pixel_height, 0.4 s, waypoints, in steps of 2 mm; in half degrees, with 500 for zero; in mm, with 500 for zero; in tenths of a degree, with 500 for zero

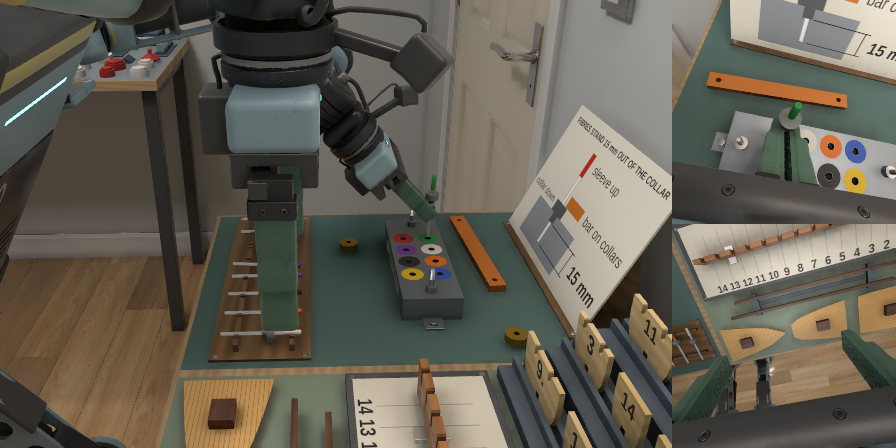R -33 218 389, 0 100 0, 2 0 -100, 110. L 120 390 831, 68 74 3, 4 0 -100, 3. Base. Camera 1303, 0 44 90, 100 0 0

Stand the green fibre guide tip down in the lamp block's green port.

R284258543 L423216452500500499497 B500500500
